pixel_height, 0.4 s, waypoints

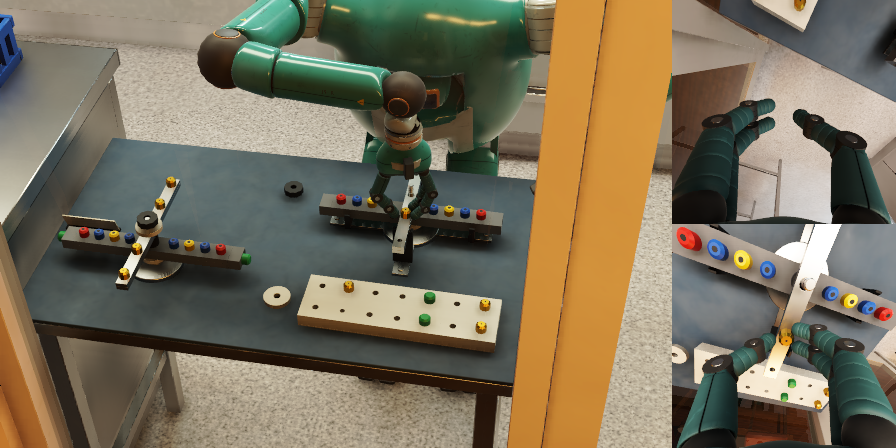R 71 1204 1390, 1 100 1, 99 -1 17, 17, tips 0 -18 145, 12 17 147, -12 16 147. L 328 1152 1235, -1 100 -4, -16 3 99, 19, tips 0 19 145, 12 -17 147, -12 -17 146. Base. Camera 1303, -2 66 75, 100 4 0

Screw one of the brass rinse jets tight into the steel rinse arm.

R404208099499398500500t500500500i500500500m500500500 L575243151500500500501t500500500i500500500m500500500 B500500500
